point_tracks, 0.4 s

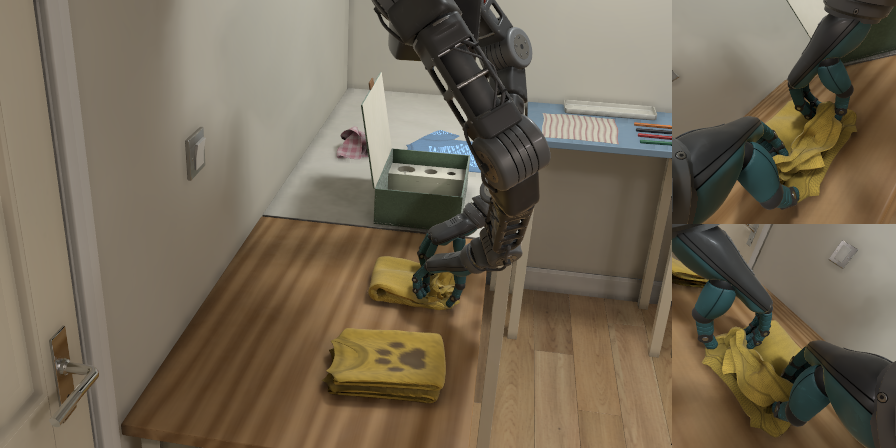R 238 106 1948, -17 90 41, -97 -8 -23, 21, tips 15 31 123, 21 66 125, 4 68 125, -13 64 121. L 223 157 1846, -15 84 51, 82 40 -41, 44, tips 15 -18 124, 21 -76 125, 4 -76 125, -13 -77 121. Base. Camera 965, 2 -90 -44
0: (449.7, 222.1, 1.899)
1: (446.5, 269.4, 1.953)
2: (429.7, 268.3, 1.943)
3: (0.015, 0.031, 0.123)
4: (0.021, 0.066, 0.125)
5: (0.004, 0.068, 0.125)
6: (-0.013, 0.064, 0.121)
10: (449.2, 249.2, 1.785)
11: (449.7, 301.0, 1.833)
12: (424.4, 288.4, 1.859)
13: (0.015, -0.018, 0.124)
14: (0.021, -0.076, 0.125)
15: (0.004, -0.076, 0.125)
16: (-0.013, -0.077, 0.121)
base: (0.000, 0.000, 0.000)

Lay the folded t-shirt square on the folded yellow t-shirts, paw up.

0: (449.4, 223.6, 1.900)
1: (447.0, 270.9, 1.954)
2: (428.8, 269.7, 1.944)
3: (0.015, 0.028, 0.124)
4: (0.021, 0.067, 0.126)
5: (0.004, 0.068, 0.124)
6: (-0.013, 0.063, 0.122)
10: (448.9, 250.2, 1.785)
11: (449.6, 302.0, 1.834)
12: (424.0, 289.3, 1.860)
13: (0.015, -0.016, 0.125)
14: (0.021, -0.077, 0.125)
15: (0.004, -0.076, 0.126)
16: (-0.013, -0.076, 0.122)
